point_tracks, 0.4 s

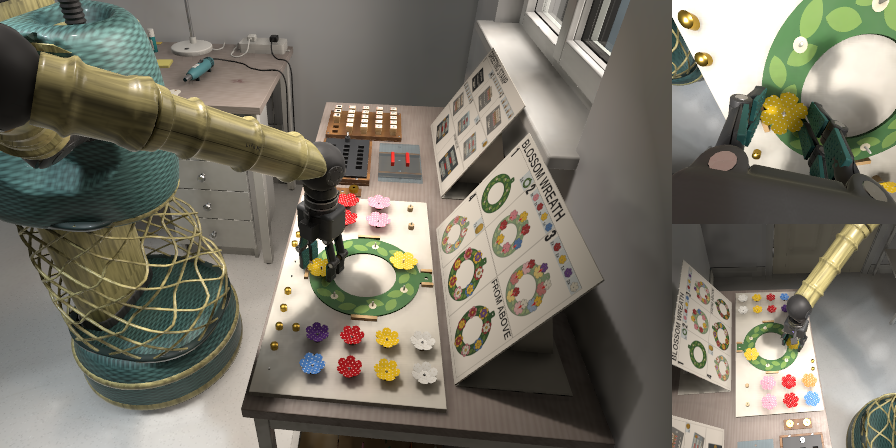R -29 80 965, -1 79 61, 82 36 -45, 55. Camera 694, 0 -79 -61
0: (320.4, 215.4, 0.891)
1: (306.6, 254.7, 0.981)
2: (335.6, 269.0, 0.948)

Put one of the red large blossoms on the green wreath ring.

0: (320.0, 214.5, 0.890)
1: (305.4, 253.6, 0.981)
2: (336.1, 268.7, 0.945)
